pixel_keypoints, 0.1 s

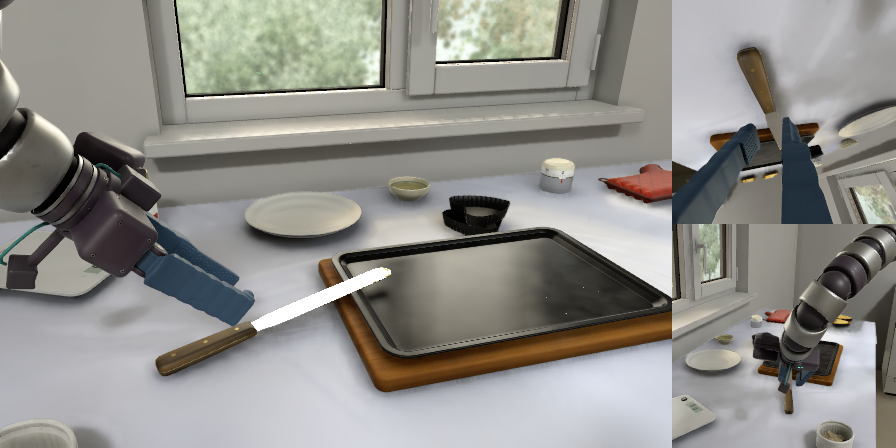R -127 70 595, 55 50 67, -53 -41 74, 36. Camera 370, -1 -92 -39

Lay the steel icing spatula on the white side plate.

R309542514403630513384592512
